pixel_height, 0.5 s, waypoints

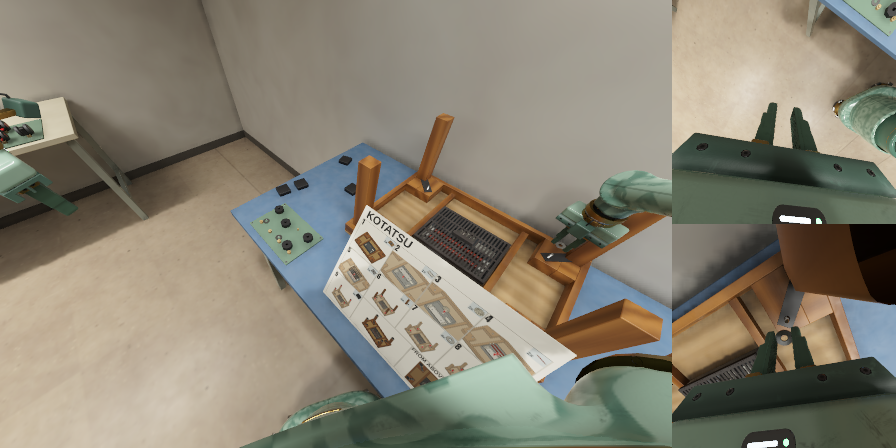R 644 522 367, 11 99 7, 46 1 -89, 21. L -493 283 286, -10 98 19, 87 18 -46, 21. Base. Head -15 50. Camera 642, 0 77 64, 100 0 0

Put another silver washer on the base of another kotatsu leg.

R554249088500501499479 L059203358 B500500500
